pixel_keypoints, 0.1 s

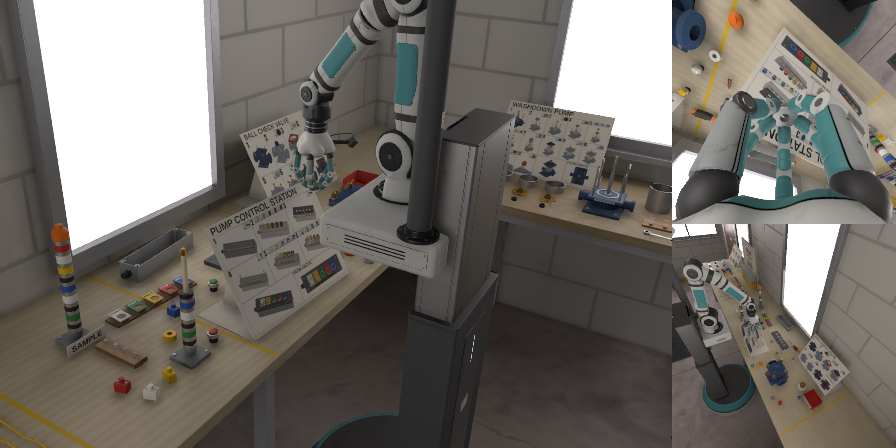R -57 -112 1780, -3 90 44, -78 26 -57, 25, tips 0 -20 147, 20 -7 146, 12 17 147, -12 17 146, -18 -6 146. Base. Camera 1744, 4 -90 -43

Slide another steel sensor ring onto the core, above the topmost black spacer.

R466373476470434474461439478t500517491i479508487m487480486r514481486l520506488 B500500500
